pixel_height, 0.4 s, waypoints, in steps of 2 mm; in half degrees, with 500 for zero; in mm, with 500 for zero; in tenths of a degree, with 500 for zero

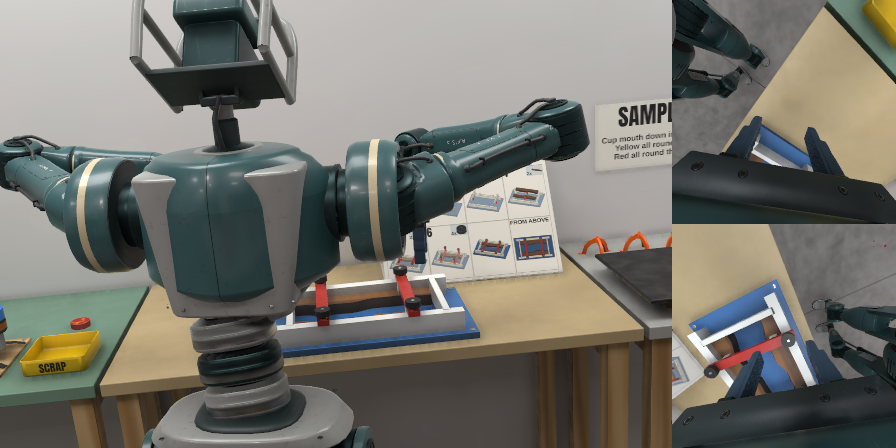R 123 469 1452, 0 100 0, -15 0 -99, 60. L -307 468 1431, 0 100 -1, -46 1 89, 60. Base. Camera 1550, -2 26 96, 100 9 0

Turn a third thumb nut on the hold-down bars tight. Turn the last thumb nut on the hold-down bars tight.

done
